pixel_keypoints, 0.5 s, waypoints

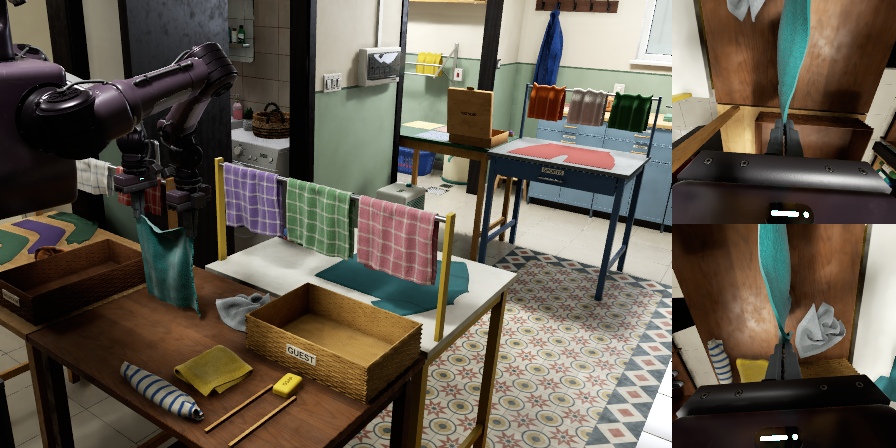R -380 22 1574, -3 94 35, 60 -26 75, 2. L -559 -30 1701, -3 94 34, -61 26 -75, 2. Base. Camera 839, 3 -94 -34

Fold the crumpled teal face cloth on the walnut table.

R342467488343533490347531486 L289440490291502491295500487 B499500500
